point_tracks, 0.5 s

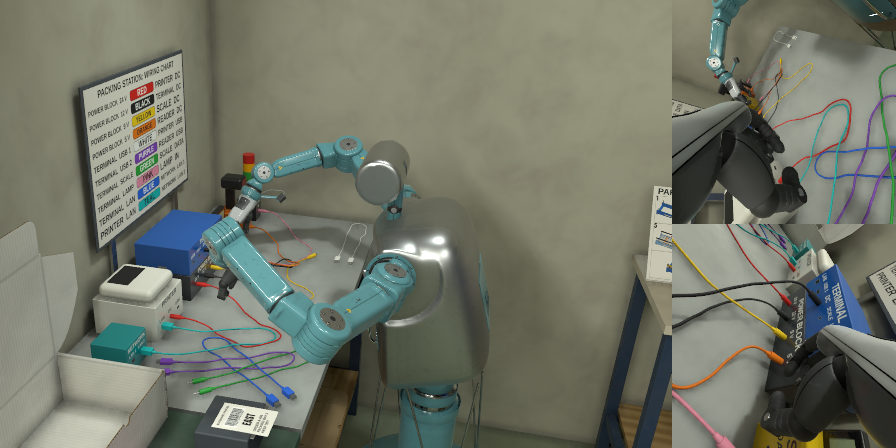R -311 47 2135, -22 85 48, -51 32 -80, 13, tips 18 27 107, 18 67 108, 6 43 74. L -252 159 1572, -30 85 43, -20 38 -90, 12, tips 18 -28 106, 18 -66 107, 7 -43 74. Base. Camera 974, 4 -92 -40
0: (241.1, 204.9, 2.078)
1: (238.5, 236.5, 2.148)
2: (232.0, 240.0, 2.122)
3: (0.018, 0.027, 0.107)
4: (0.018, 0.067, 0.108)
5: (0.006, 0.043, 0.074)
10: (238.0, 248.7, 1.520)
11: (223.0, 295.6, 1.557)
12: (227.8, 289.1, 1.586)
13: (0.018, -0.028, 0.106)
14: (0.018, -0.066, 0.107)
15: (0.007, -0.043, 0.074)
base: (0.000, 0.000, 0.000)

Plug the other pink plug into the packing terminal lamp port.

0: (246.9, 212.8, 2.146)
1: (246.5, 243.4, 2.216)
2: (239.2, 246.6, 2.192)
5: (0.006, 0.043, 0.073)
10: (237.9, 248.7, 1.521)
11: (222.9, 295.7, 1.558)
12: (227.7, 289.1, 1.586)
14: (0.017, -0.067, 0.107)
